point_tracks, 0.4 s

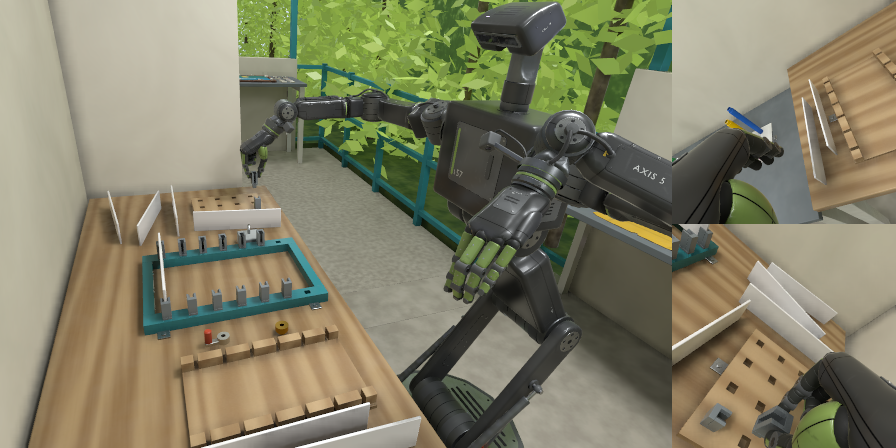R -263 -161 1381, -8 90 44, -92 10 -37, 5, tips 15 33 125, 15 61 126, 7 44 66, -10 41 58, -21 40 53. L 210 75 633, -6 90 43, 80 -21 56, 96, tips 15 12 123, 21 -106 124, 4 -106 125, -13 -107 122, -28 -104 102. Base. Camera 1434, 7 -90 -43
0: (252.5, 135.9, 1.328)
1: (256.7, 172.6, 1.386)
2: (248.9, 173.0, 1.376)
3: (0.015, 0.033, 0.125)
4: (0.015, 0.061, 0.126)
5: (0.007, 0.044, 0.066)
6: (-0.010, 0.041, 0.058)
7: (-0.021, 0.040, 0.053)
10: (496.5, 198.5, 0.581)
11: (501.1, 263.4, 0.666)
12: (452.6, 285.6, 0.601)
13: (0.015, 0.012, 0.123)
14: (0.021, -0.106, 0.124)
15: (0.004, -0.106, 0.125)
16: (-0.013, -0.107, 0.122)
17: (-0.028, -0.104, 0.102)
base: (0.000, 0.000, 0.000)

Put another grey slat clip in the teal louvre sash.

0: (260.4, 145.7, 1.244)
1: (264.1, 184.4, 1.299)
2: (257.5, 185.0, 1.292)
3: (0.016, 0.042, 0.123)
4: (0.016, 0.052, 0.124)
5: (0.007, 0.045, 0.065)
10: (496.4, 198.4, 0.581)
11: (501.0, 263.3, 0.666)
12: (452.5, 285.6, 0.601)
